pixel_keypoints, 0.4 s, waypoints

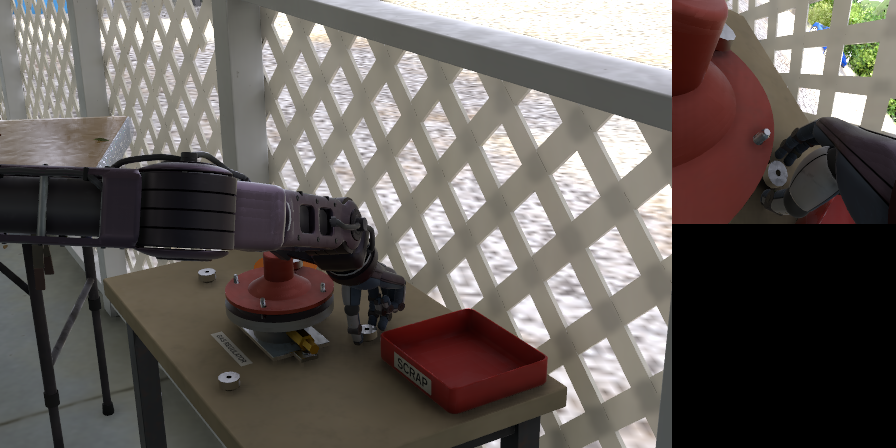R 41 134 1293, 4 93 36, 54 -32 78, 35, tips 13 16 104, 20 63 105, 6 63 105, -8 34 54, -18 33 50. Base. Camera 613, -3 -93 -36

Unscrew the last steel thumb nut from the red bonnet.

R498387494487531494520519480t500500500i500500500m500499500r500500501l500500499 B500500500
